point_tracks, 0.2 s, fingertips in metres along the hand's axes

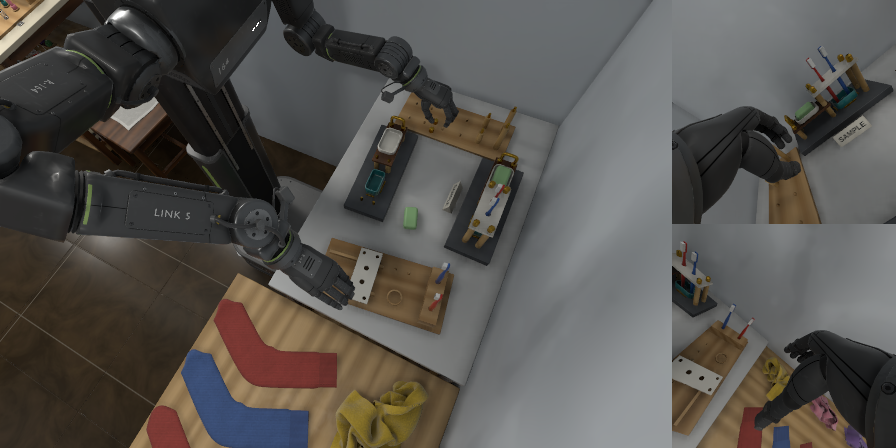R -20 94 662, 8 39 92, 88 40 -24, 81, tips 13 -10 103, 18 89 104, 3 90 105, -11 90 102, -24 88 86. L 265 -265 962, 32 48 81, -84 -25 48, 26, tips 13 -20 105, 20 -59 105, 5 -59 105, -8 -34 55, -18 -33 50. Base. Camera 978, -8 -39 -92
0: (315.4, 255.2, 0.552)
1: (299.3, 264.4, 0.674)
2: (349.3, 289.2, 0.650)
3 thumb: (0.013, -0.010, 0.103)
4 index: (0.018, 0.089, 0.104)
5 middle: (0.003, 0.090, 0.105)
6 ring: (-0.011, 0.090, 0.102)
7 little: (-0.024, 0.088, 0.086)
10: (433.3, 82.8, 0.865)
11: (429.7, 118.7, 0.973)
12: (447.1, 120.8, 0.951)
13 thumb: (0.013, -0.020, 0.105)
14 index: (0.020, -0.059, 0.105)
15 middle: (0.005, -0.059, 0.105)
16 ring: (-0.008, -0.034, 0.055)
17 little: (-0.018, -0.033, 0.050)
base: (0.000, 0.000, 0.000)

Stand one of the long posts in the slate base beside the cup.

0: (315.4, 255.2, 0.552)
1: (299.3, 264.5, 0.674)
2: (349.3, 289.2, 0.650)
10: (467.9, 81.5, 0.866)
11: (455.7, 116.3, 0.978)
12: (473.7, 119.2, 0.961)
17 little: (-0.018, -0.033, 0.049)
